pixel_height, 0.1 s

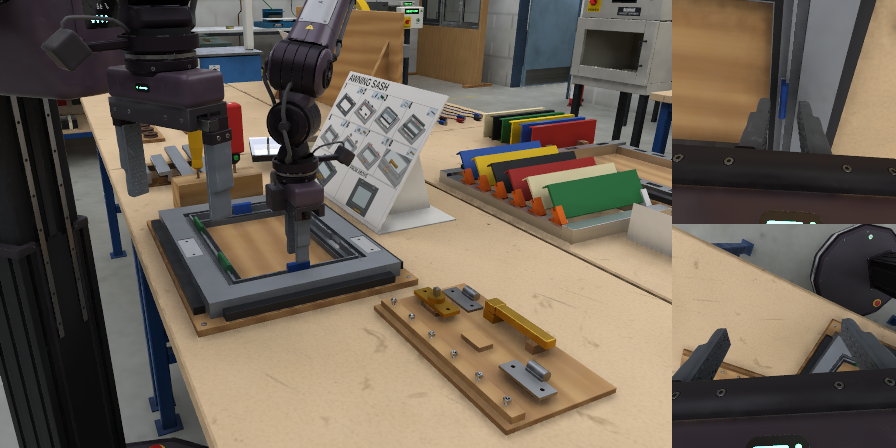R -158 185 539, 0 100 0, -82 0 57, 110. L -62 384 842, 0 100 0, 43 0 -90, 26. Base. Camera 452, 0 37 93, 100 0 0

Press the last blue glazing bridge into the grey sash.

R175193267 L297233095500500500500 B500500500
